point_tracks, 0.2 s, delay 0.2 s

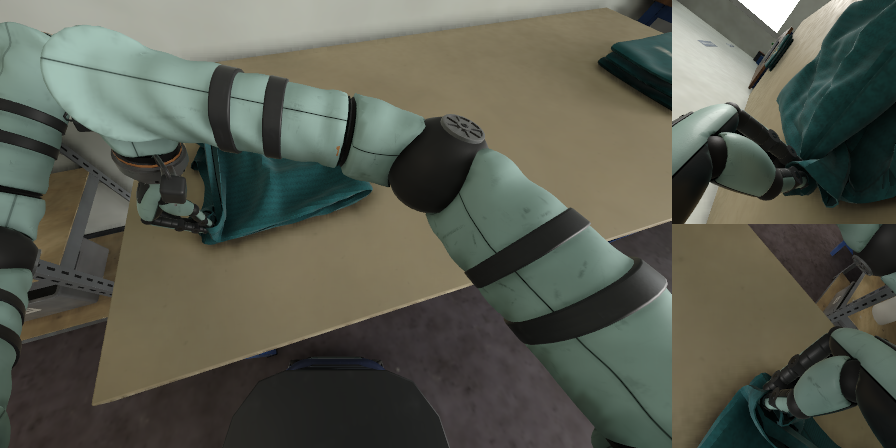R -210 2 353, 32 38 87, -91 39 16, 0, tips 12 33 105, 18 41 105, 4 43 106. L -278 -207 464, 30 31 90, -91 38 17, 0, tips 13 -30 105, 18 -42 105, 5 -43 106. Base. Head 0 40. Camera 360, 0 -49 -87
0: (111.7, 183.1, 0.249)
1: (206.9, 221.6, 0.351)
2: (196.6, 226.5, 0.355)
3: (0.012, 0.033, 0.105)
4: (0.018, 0.041, 0.105)
5: (0.004, 0.043, 0.106)
10: (137.2, 69.4, 0.356)
11: (196.9, 125.3, 0.466)
12: (204.7, 120.9, 0.462)
13: (0.013, -0.030, 0.105)
14: (0.018, -0.042, 0.105)
15: (0.005, -0.043, 0.106)
base: (0.000, 0.000, 0.000)
head: (0.000, 0.698)

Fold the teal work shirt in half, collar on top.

0: (110.3, 191.6, 0.256)
1: (205.1, 226.1, 0.358)
2: (195.2, 231.0, 0.362)
3: (0.018, 0.071, 0.083)
4: (0.015, 0.018, 0.092)
5: (0.004, 0.029, 0.098)
10: (135.2, 76.3, 0.365)
11: (195.8, 129.1, 0.474)
12: (203.2, 124.5, 0.470)
13: (0.018, -0.068, 0.083)
14: (0.015, -0.018, 0.091)
15: (0.004, -0.030, 0.098)
